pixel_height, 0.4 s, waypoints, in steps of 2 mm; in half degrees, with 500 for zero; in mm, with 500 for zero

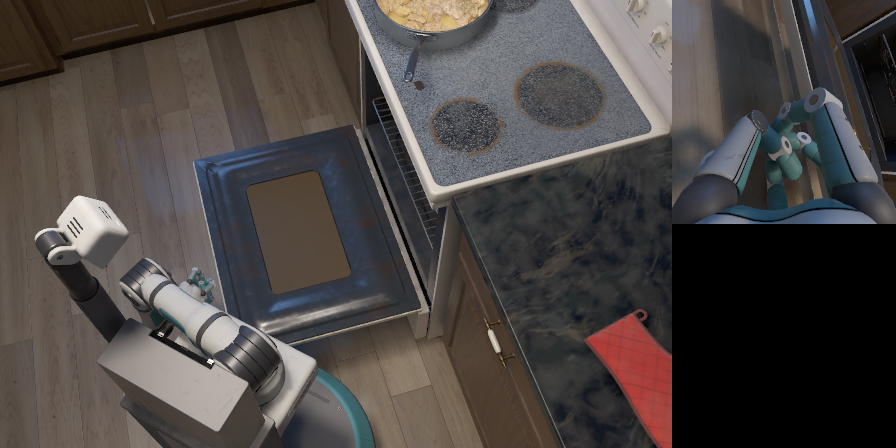R -496 2058 1060, 45 41 80, 87 0 -49, 2, tips 0 12 93, 3 -14 117, -1 -2 117, -10 -8 115, -10 -18 110. Camera 2332, -4 85 52, 100 5 0

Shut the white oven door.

R211284115500500500504t500483536i511516409m514510404r500516405l496522413
